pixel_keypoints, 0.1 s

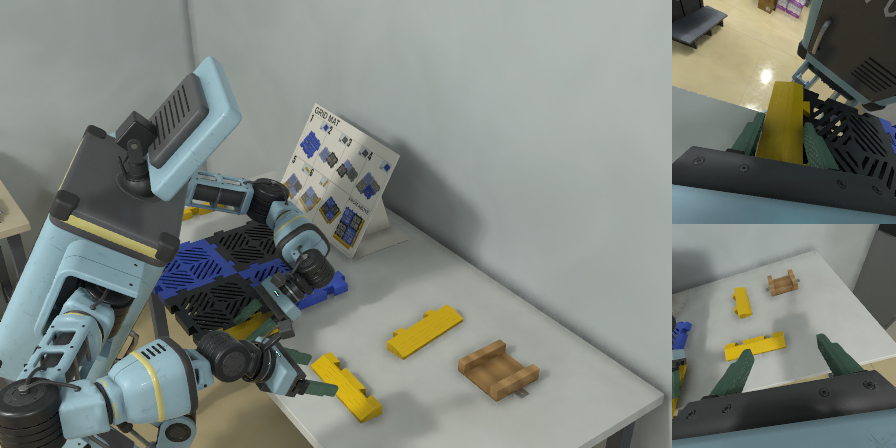R -34 272 1484, 73 26 64, 50 43 -75, 88. L -204 238 1851, -75 66 -6, -54 -56 63, 53. Base. Camera 1978, -3 -86 -51

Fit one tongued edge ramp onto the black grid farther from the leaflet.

R429707500 L449603500403642499416670501
